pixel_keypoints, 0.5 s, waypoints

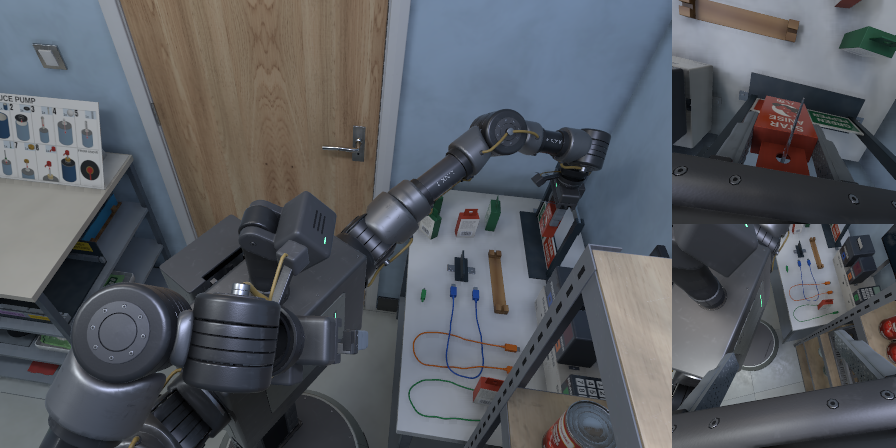R -27 141 587, 28 21 94, 96 -3 -28, 110. L 607 -29 1326, 0 68 74, 15 -73 67, 57. Base. Camera 1160, 0 -67 -74

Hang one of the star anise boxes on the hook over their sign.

R438670500429665500527671500 L737439501719473499723499503 B500500500
